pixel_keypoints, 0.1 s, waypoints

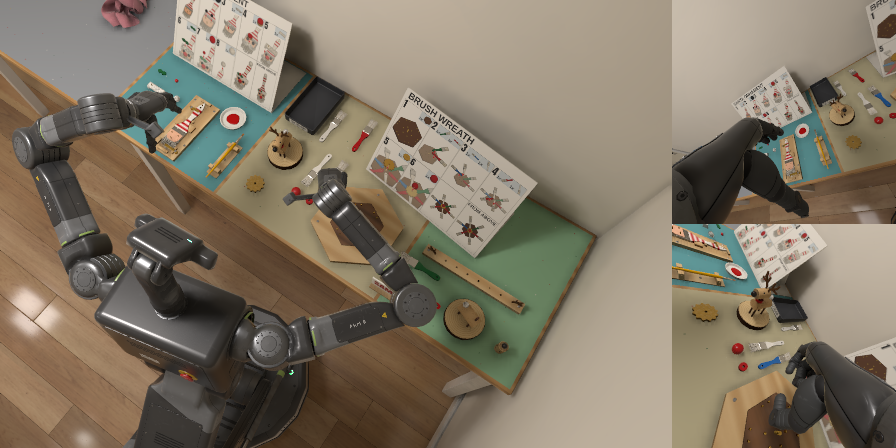R -24 -78 1417, 3 39 92, -5 -92 39, 19, tips 17 23 106, 17 71 107, 6 43 74, -10 40 66, -21 39 60. L -405 -226 1224, 0 37 93, -37 86 -35, 96, tips 15 12 123, 21 -106 124, 4 -106 125, -13 -107 122, -28 -104 102. Base. Camera 1419, 0 -38 -93

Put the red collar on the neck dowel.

R480412507484455505482433507t500500500i500499500m500500500r500500498l500500500 L311311500317386500340327500 B500500500
